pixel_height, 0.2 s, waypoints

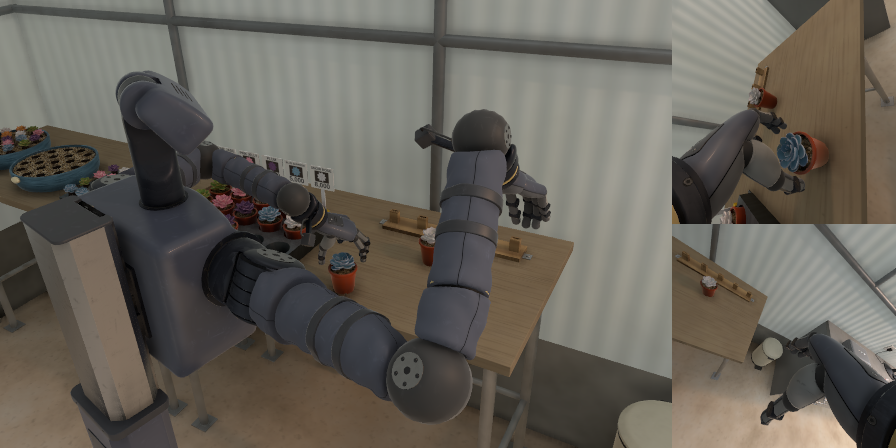R 231 486 808, 0 100 0, 69 0 72, 96, tips 15 -12 123, 21 106 124, 4 106 125, -13 107 122, -28 104 102. L -29 782 1222, -4 96 28, -99 0 -14, 84, tips 15 3 124, 24 -96 126, 6 -96 126, -10 -40 66, -21 -39 60. Base. Camera 875, -3 49 87, 100 6 0

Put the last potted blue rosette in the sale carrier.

R500232389t500500500 L342264071500499500492t500495500i500503500m500504500r500500500l500500500 B499500500
